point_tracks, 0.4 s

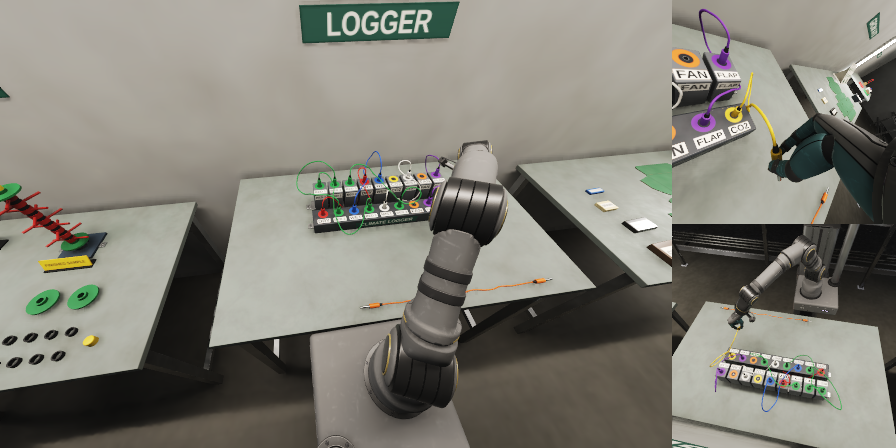R 411 -81 745, -8 69 72, 87 -31 39, 3, tips 12 29 105, 13 51 106, 5 38 54. Base. Camera 1545, 0 -64 -77
0: (480.9, 166.2, 0.658)
1: (458.7, 199.0, 0.741)
2: (463.2, 197.2, 0.750)
3: (0.012, 0.029, 0.105)
4: (0.013, 0.051, 0.106)
5: (0.005, 0.038, 0.054)
base: (0.000, 0.000, 0.000)

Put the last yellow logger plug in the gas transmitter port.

0: (466.3, 145.7, 0.649)
1: (436.6, 172.4, 0.750)
2: (440.3, 170.5, 0.758)
3: (0.013, 0.036, 0.102)
4: (0.014, 0.043, 0.104)
